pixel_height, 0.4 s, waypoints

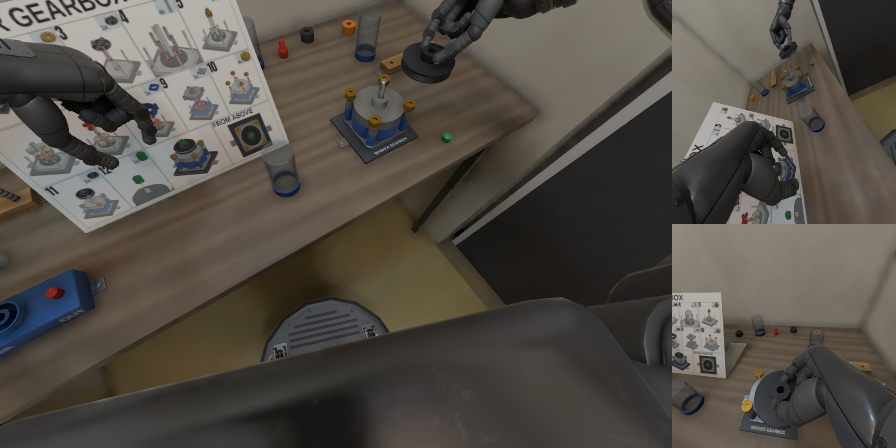R 167 255 430, -58 78 -24, -39 -1 92, 12, tips 15 28 124, 15 66 125, 7 45 63, -10 43 56, -22 42 51. L -250 252 214, 0 100 1, -67 1 -74, 21, tips 15 -21 125, 15 -72 126, 6 -43 74, -10 -40 66, -21 -39 60. Base. Head -12 59. Camera 450, 3 91 41, 100 -3 0

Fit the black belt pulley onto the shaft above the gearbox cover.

R433048192499500500488t503515496i502485496m500500500r500500500l501499501 L130144197500500500500t500500500i500500500m500500500l500500501 B501499502
